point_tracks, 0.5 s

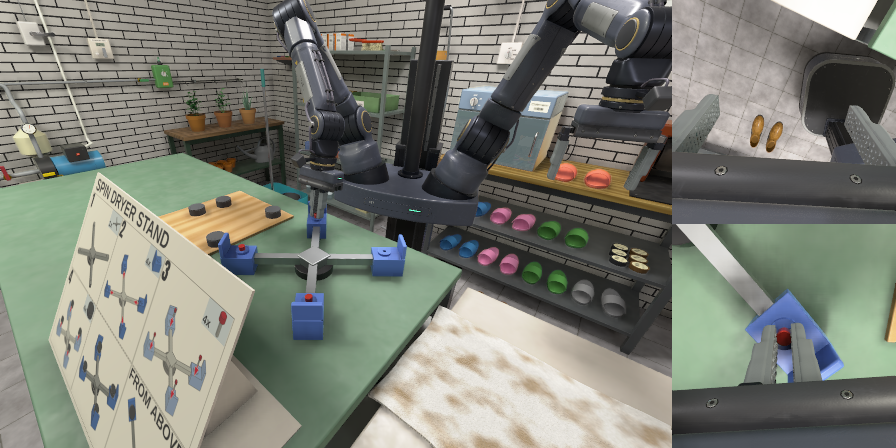R -51 -30 807, -13 93 35, -82 -30 49, 12. L 470 -86 554, -2 88 48, -92 -21 34, 110. Base. Camera 1250, 2 -88 -48
0: (320.9, 167.4, 0.765)
1: (320.7, 213.4, 0.799)
2: (311.4, 210.2, 0.815)
10: (620.9, 107.3, 0.496)
11: (548.9, 171.1, 0.576)
12: (633.9, 182.0, 0.532)
base: (0.000, 0.000, 0.000)

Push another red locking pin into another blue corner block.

0: (320.6, 167.3, 0.765)
1: (322.2, 214.0, 0.797)
2: (309.4, 209.5, 0.818)
10: (620.9, 107.5, 0.496)
11: (548.9, 171.3, 0.576)
12: (633.9, 182.2, 0.532)
